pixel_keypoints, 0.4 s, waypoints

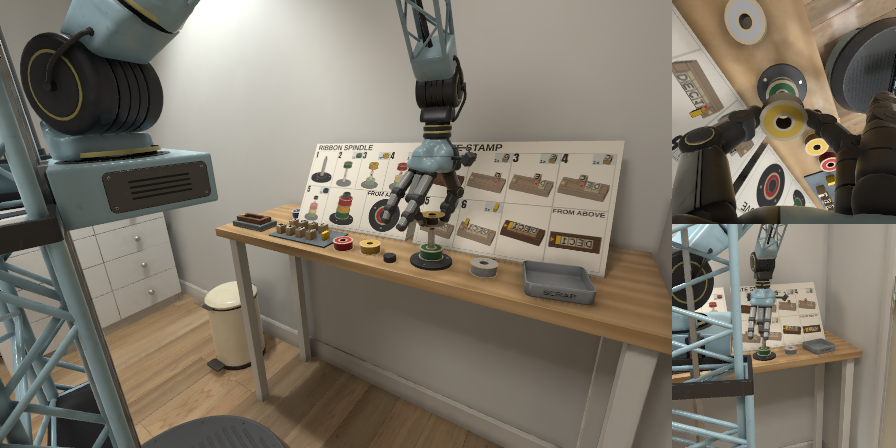R 227 -20 762, 3 96 29, -91 15 -39, 42, tips 0 -36 175, 30 109 169, 0 29 177, -30 108 169. Base. Camera 347, -6 -95 -31

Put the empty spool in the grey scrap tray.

R630384428633465428616469435t500504499i500501498m500494499r500492505 B500500500
